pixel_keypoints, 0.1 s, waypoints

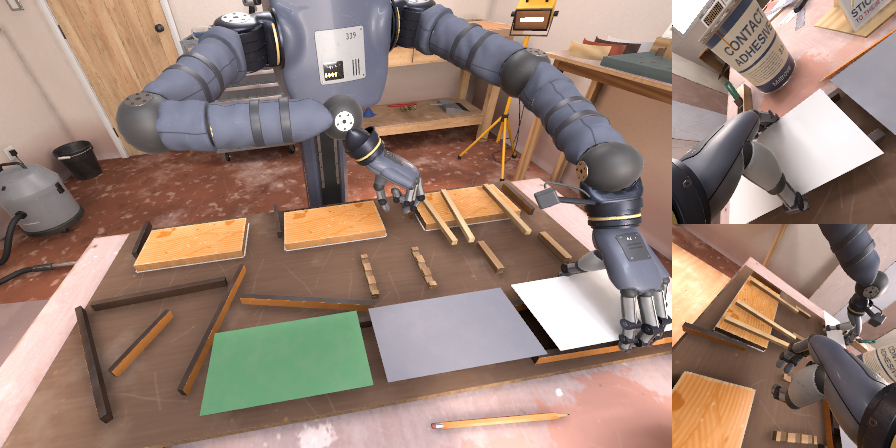R 126 -38 639, 6 77 63, 100 0 -9, 24, tips 15 27 124, 24 66 125, 6 66 125, -10 40 66, -21 39 60. L 413 134 490, 6 78 63, -14 -62 78, 96, tips 15 20 118, 21 -113 120, 4 -108 124, -13 -111 120, -28 -102 104. Base. Camera 482, -6 -78 -63

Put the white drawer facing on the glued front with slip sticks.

R563393501547471500571471500t500500500i500500500m500500500r500500500l500500499 L808519453735564464798655457t498494502i499509504m500501500r500502501l500499499 B500500500
